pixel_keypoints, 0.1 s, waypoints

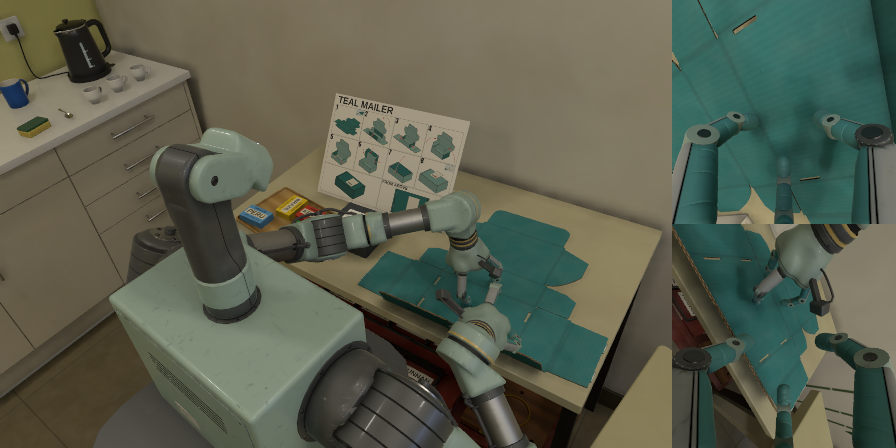R 304 179 1031, 42 -8 90, 85 -31 -43, 79, tips 0 -47 146, 41 24 146, -42 24 146. L 319 144 1226, 30 72 63, -46 69 -56, 67, tips 0 45 146, 34 -20 146, -34 -20 146. Base. Camera 951, -11 -77 -63

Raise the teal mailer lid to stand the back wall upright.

R678664474649651476696623493t500500500i500500500m500500500 L629544492620619496648580486t500503500i508495501m493495501 B500500500
